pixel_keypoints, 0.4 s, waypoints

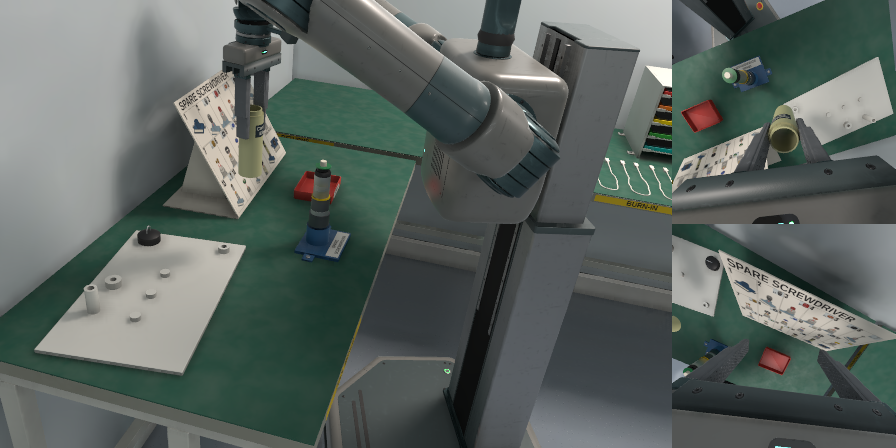R -202 -386 1413, -8 87 49, -7 -50 87, 128. L -166 -188 1157, -10 87 49, -43 41 -80, 46. Camera 701, 8 -87 -49

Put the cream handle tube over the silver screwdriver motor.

R415179500413270500416246500 L493239530488336531490323526
